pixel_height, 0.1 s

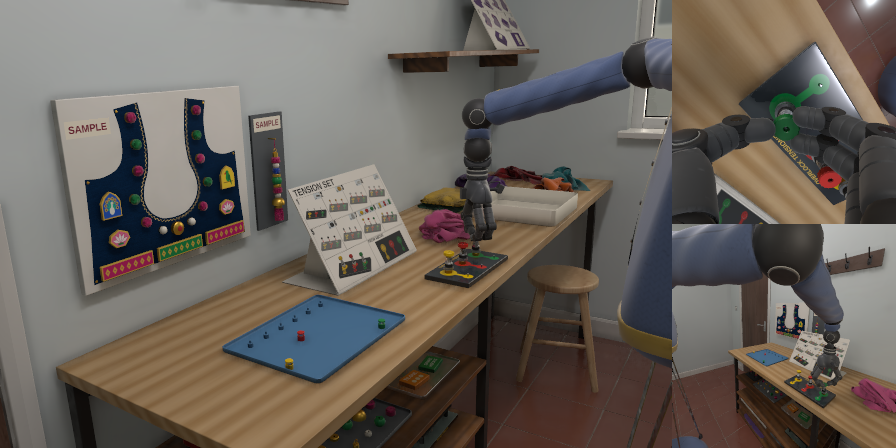R 389 513 1672, 0 100 0, 21 0 -98, 16, tips 0 -20 158, 15 18 160, -15 18 160. Camera 581, -1 26 96, 100 4 0

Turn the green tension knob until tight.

R475237066500547500485t500504499i500496498m500495498
